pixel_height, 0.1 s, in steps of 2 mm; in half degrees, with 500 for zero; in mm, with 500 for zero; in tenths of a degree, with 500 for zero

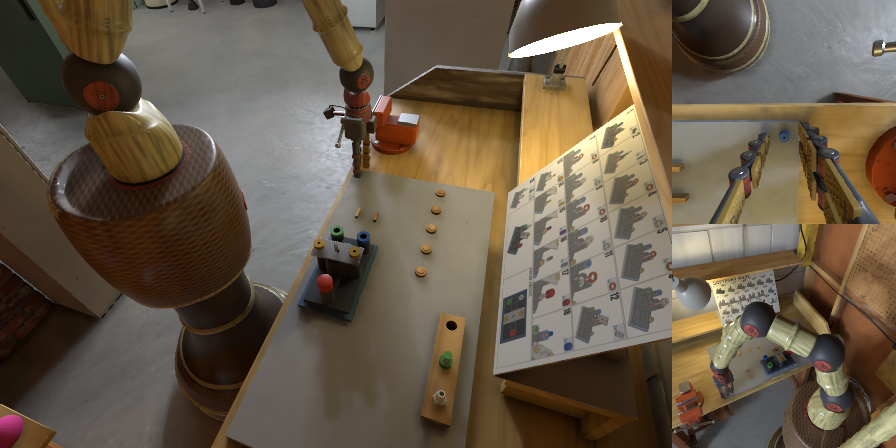R 14 695 846, -1 100 0, 31 1 95, 37. Base. Camera 1522, -6 74 67, 100 8 0

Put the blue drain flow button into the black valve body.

R359167411500500500487 B500500500
